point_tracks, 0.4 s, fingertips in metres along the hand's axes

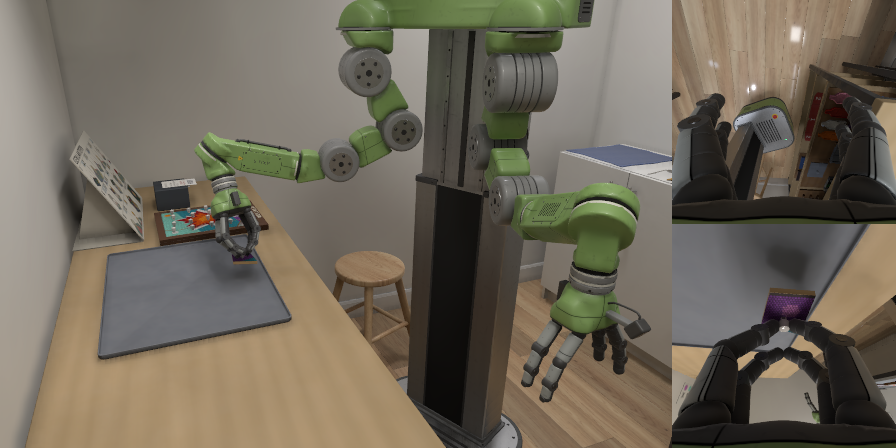R -222 63 1251, 30 95 -7, 82 -22 52, 8, tips 18 -11 147, 18 13 147, -18 6 145, -18 -8 144. L 362 226 791, 1 93 36, -91 16 -38, 126, tips 18 74 147, 18 -74 147, -18 -74 147, -18 74 147. Base. Camera 601, -1 -93 -37
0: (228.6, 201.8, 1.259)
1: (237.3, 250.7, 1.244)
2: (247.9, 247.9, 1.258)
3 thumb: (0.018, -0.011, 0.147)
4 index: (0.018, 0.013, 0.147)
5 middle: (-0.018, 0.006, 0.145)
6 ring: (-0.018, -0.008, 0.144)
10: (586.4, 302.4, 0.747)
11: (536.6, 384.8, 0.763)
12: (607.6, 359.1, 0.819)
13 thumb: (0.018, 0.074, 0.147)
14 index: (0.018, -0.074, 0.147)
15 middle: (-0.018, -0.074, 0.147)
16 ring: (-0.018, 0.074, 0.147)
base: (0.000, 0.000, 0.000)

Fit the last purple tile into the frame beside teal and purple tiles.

0: (229.5, 186.6, 1.367)
1: (228.5, 232.1, 1.349)
2: (236.3, 231.5, 1.352)
3 thumb: (0.018, -0.006, 0.145)
4 index: (0.018, 0.005, 0.144)
5 middle: (-0.018, 0.005, 0.144)
6 ring: (-0.018, -0.007, 0.144)
10: (586.2, 302.5, 0.747)
11: (536.5, 384.9, 0.763)
12: (607.5, 359.1, 0.819)
